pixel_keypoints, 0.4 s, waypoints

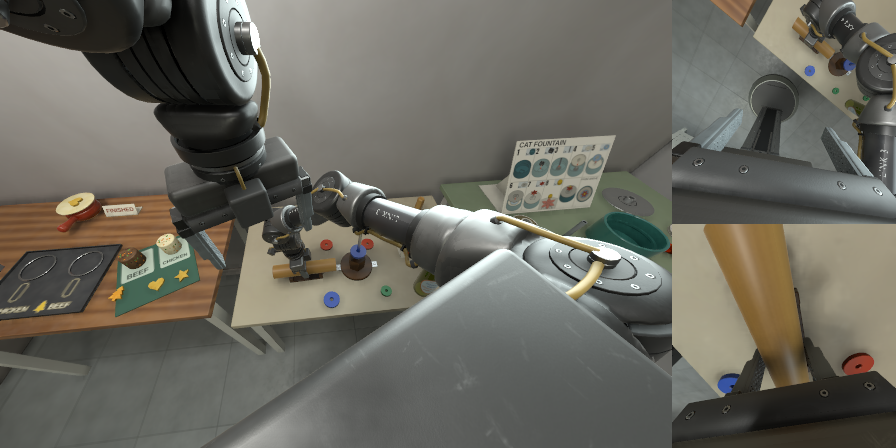R -118 172 866, 17 60 78, -14 -77 63, 50. L -95 19 297, 0 63 77, 86 -39 32, 110. Base. Camera 1493, 0 -63 -77

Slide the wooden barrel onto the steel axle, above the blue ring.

R471482389472528400469508395 L395405500
